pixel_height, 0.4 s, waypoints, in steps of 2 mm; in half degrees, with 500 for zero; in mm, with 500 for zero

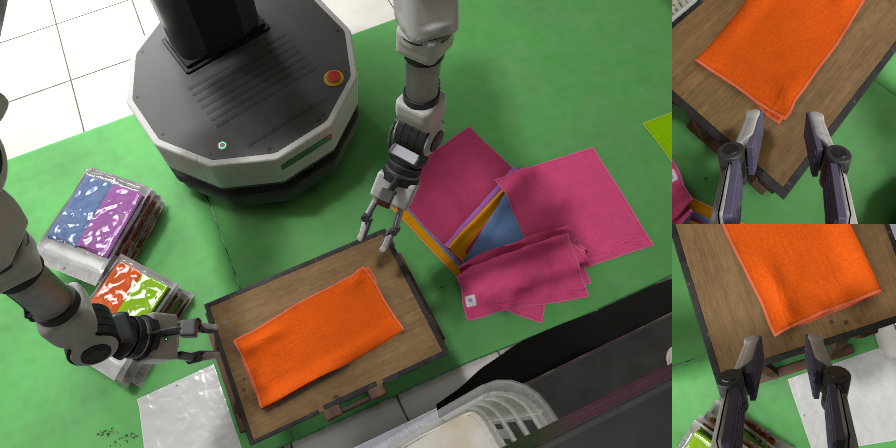R -263 856 149, 52 85 9, 13 3 -99, 34. L 36 856 342, -34 73 -59, -88 -2 48, 34. Camera 1166, -4 92 40, 100 4 0

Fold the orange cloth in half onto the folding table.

done
